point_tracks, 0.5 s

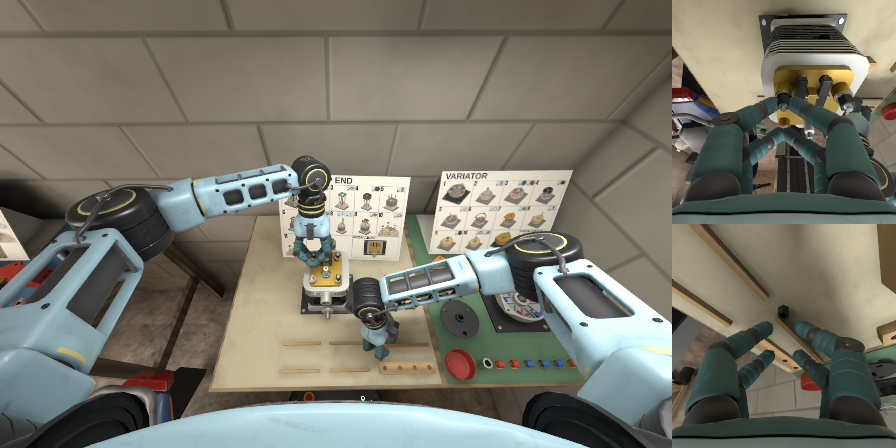R 129 320 611, 28 74 62, 58 -64 51, 21, tips 18 -19 131, 19 19 131, -19 18 131, -19 -19 131. L -58 88 574, -2 85 52, 100 2 1, 6, tips 19 10 130, 19 -12 131, -19 -5 128, -19 4 128. Base. Head 0 52. Camera 1526, 0 -62 -79
0: (374.7, 319.7, 0.537)
1: (378.6, 347.4, 0.600)
2: (385.7, 333.7, 0.621)
3: (0.018, -0.019, 0.131)
4: (0.019, 0.019, 0.131)
5: (-0.019, 0.018, 0.131)
6: (-0.019, -0.019, 0.131)
10: (311.0, 216.5, 0.511)
11: (317.5, 257.4, 0.574)
12: (307.4, 257.1, 0.573)
13: (0.019, 0.010, 0.130)
14: (0.019, -0.012, 0.131)
15: (-0.019, -0.005, 0.128)
16: (-0.019, 0.004, 0.128)
base: (0.000, 0.000, 0.000)
head: (-0.001, 0.901)

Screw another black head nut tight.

0: (374.7, 319.8, 0.537)
1: (378.6, 347.4, 0.600)
2: (385.6, 333.7, 0.621)
6: (-0.019, -0.018, 0.131)
10: (310.9, 216.1, 0.511)
11: (319.3, 257.0, 0.573)
12: (305.6, 256.7, 0.573)
13: (0.020, 0.015, 0.130)
14: (0.019, -0.016, 0.131)
15: (-0.019, -0.011, 0.128)
16: (-0.019, 0.010, 0.129)
